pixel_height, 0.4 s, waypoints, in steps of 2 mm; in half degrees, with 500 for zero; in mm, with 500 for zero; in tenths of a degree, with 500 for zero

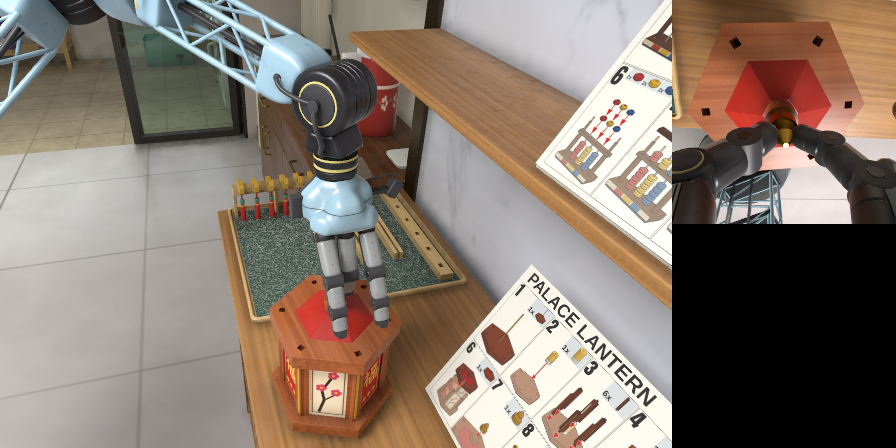R 16 489 565, 3 100 -8, 34 -9 -93, 9, tips 0 -17 175, 30 97 176, 0 15 177, -30 97 175. Base. Camera 1533, 2 57 82, 100 -3 0

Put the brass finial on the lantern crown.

R335280521500584501491t500525488i500500500m500460476r500500500 B500500500
